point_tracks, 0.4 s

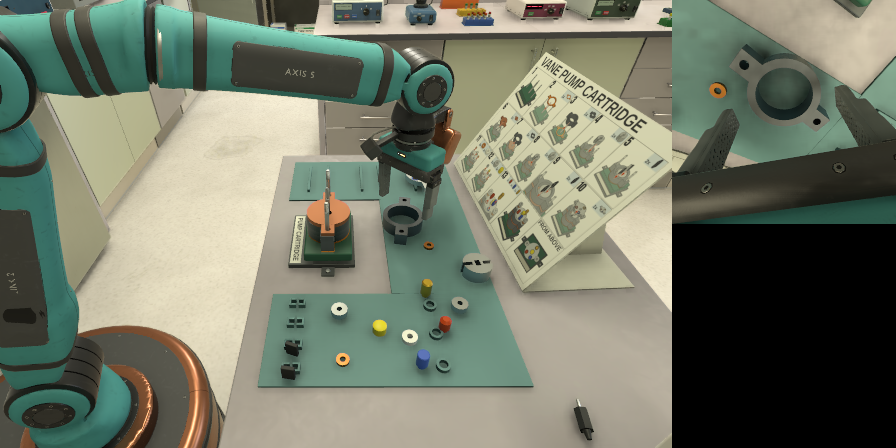R 130 -44 750, 1 78 63, -68 -45 58, 93. Camera 496, -1 -78 -63
0: (410.7, 141.7, 0.675)
1: (428.5, 212.6, 0.718)
2: (381.6, 187.4, 0.783)

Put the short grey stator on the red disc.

0: (408.7, 159.4, 0.696)
1: (426.2, 227.1, 0.739)
2: (380.3, 201.6, 0.803)
